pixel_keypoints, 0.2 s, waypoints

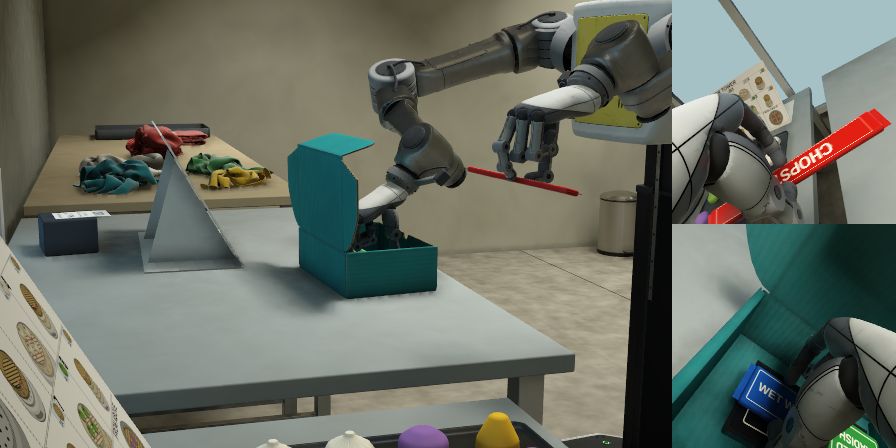R 65 71 1640, -1 98 18, -94 5 -33, 25, tips 15 22 123, 17 77 123, 7 48 68, -11 46 60. L 249 -58 1219, -24 97 8, 82 16 54, 8, tips 17 -34 122, 18 -68 123, 7 -48 68, -11 -47 60. Base. Camera 1182, 0 -98 -18

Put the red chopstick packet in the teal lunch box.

R535461500547556501522560500t500500500i500501501m500500500r500499500 L705305500687437498677432502t501489497i501510496m500500500r500501500 B500500500
